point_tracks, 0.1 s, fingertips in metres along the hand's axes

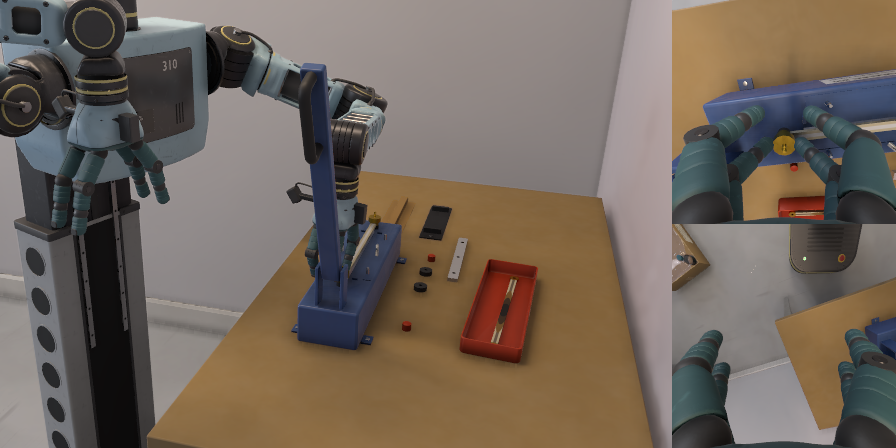R -280 -24 914, -3 92 38, 57 -30 77, 112, tips 19 -66 131, 19 66 131, -19 66 131, -19 -66 131. L -7 71 1239, -9 91 40, 40 -34 85, 35, tips 19 26 131, 19 -26 131, -19 -18 132, -19 18 133. Base. Camera 640, 3 -92 -38
0: (103.3, 110.0, 0.868)
1: (67.6, 219.5, 0.864)
2: (151.8, 190.0, 0.965)
3 thumb: (0.019, -0.066, 0.131)
4 index: (0.019, 0.066, 0.131)
5 middle: (-0.019, 0.066, 0.131)
6 ring: (-0.019, -0.066, 0.131)
10: (337.5, 199.6, 1.190)
11: (337.3, 258.6, 1.263)
12: (324.2, 271.2, 1.215)
13 thumb: (0.019, 0.026, 0.131)
14 index: (0.019, -0.026, 0.131)
15 middle: (-0.019, -0.018, 0.132)
16 ring: (-0.019, 0.018, 0.133)
base: (0.000, 0.000, 0.000)

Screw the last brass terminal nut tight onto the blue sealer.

0: (103.4, 110.1, 0.868)
1: (67.6, 219.6, 0.863)
2: (151.8, 190.1, 0.965)
10: (337.4, 200.0, 1.190)
11: (337.2, 259.0, 1.262)
12: (324.1, 271.5, 1.215)
13 thumb: (0.019, 0.025, 0.131)
15 middle: (-0.019, -0.002, 0.127)
16 ring: (-0.019, 0.000, 0.127)
